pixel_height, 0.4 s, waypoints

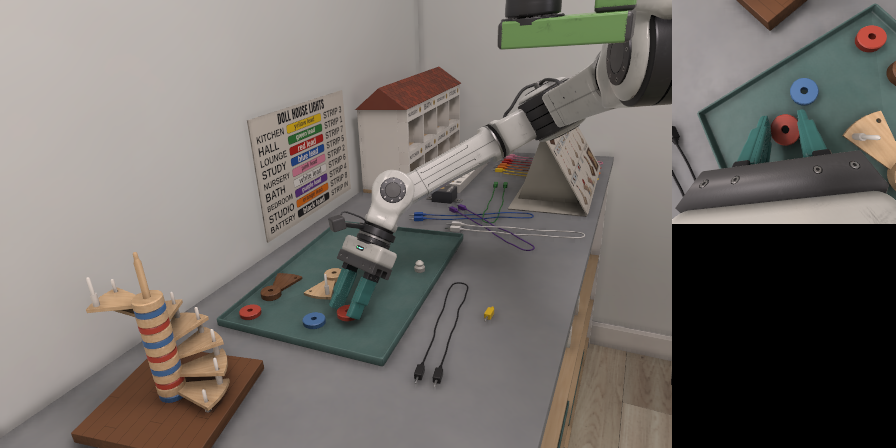R -27 477 767, -46 80 -38, -64 0 77, 38. Base. Camera 509, -4 38 92, 100 10 0

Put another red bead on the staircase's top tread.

R325259138500494500492 B500500500
